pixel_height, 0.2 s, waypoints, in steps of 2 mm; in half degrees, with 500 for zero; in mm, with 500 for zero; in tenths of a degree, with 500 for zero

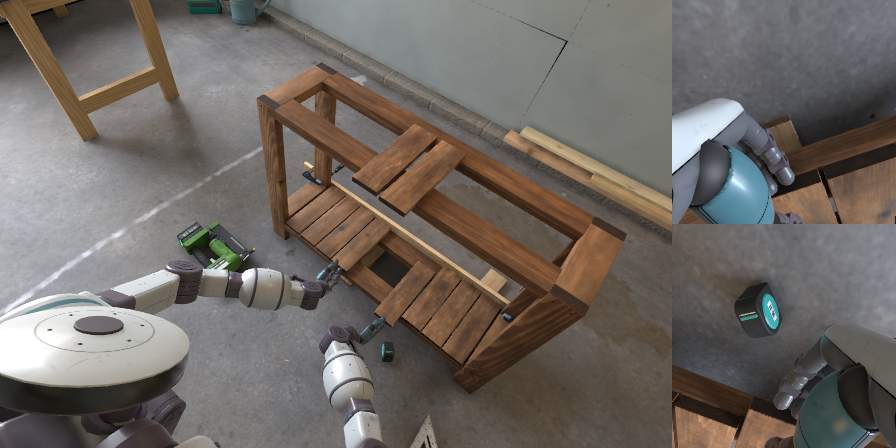R 251 1408 566, 81 2 59, -5 100 4, 31, tips 22 32 153, 30 83 155, 6 84 154. L 77 1407 810, 50 2 87, -8 -99 7, 30, tips 21 -32 153, 30 -83 155, 6 -83 154. Base. Camera 1585, 5 80 59, 100 -6 0

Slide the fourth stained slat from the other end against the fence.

R382318088500500500499t500500500i500500500m500500501 L335265089502500501504t500500500i500500500m499491503 B500500500
